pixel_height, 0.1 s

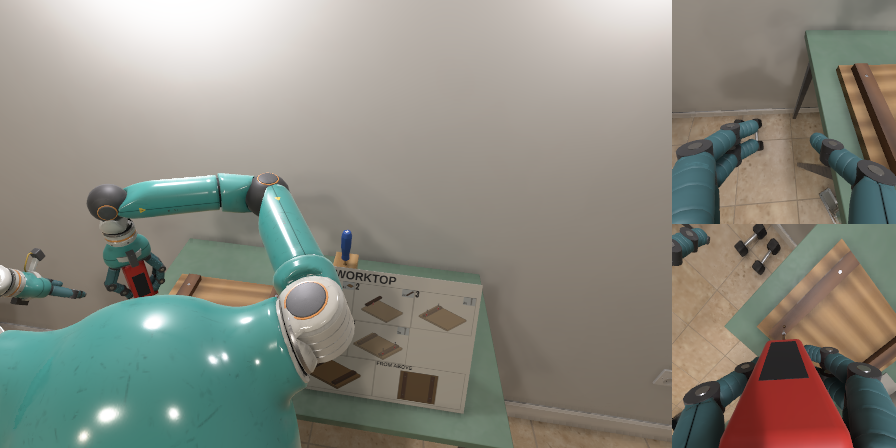R -418 672 646, -1 100 3, 76 -1 65, 35, tips 0 -26 144, 12 27 146, -12 27 146. L -642 753 705, 16 78 61, 97 -1 -25, 56, tips 0 37 145, 12 -36 147, -12 -36 146. Base. Camera 886, 2 60 80, 100 -3 0

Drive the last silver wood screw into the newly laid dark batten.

R140286215500500500485t500534485i500471490m500473491 L066290133500500500501t500500500i500500500m500500500 B500500500
